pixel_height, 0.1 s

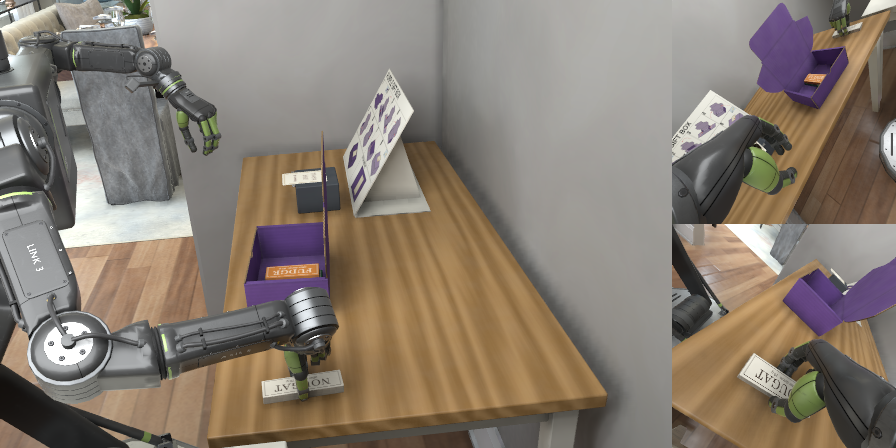R -99 683 799, -1 100 0, -17 0 99, 35, tips 15 19 124, 24 69 125, 7 69 125, -10 40 61, -21 40 55. L -351 492 1414, 1 100 0, -90 1 43, 26, tips 15 -27 124, 23 -67 125, 7 -68 126, -10 -40 66, -21 -38 59. Base. Camera 701, -3 45 89, 100 6 0

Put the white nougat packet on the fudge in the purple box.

R300378021500500500485t502520495i499489497m500490497r500501497l500501498 L199147208500500500499t500500500i500500500m500500500r500500500l500500500 B500500500
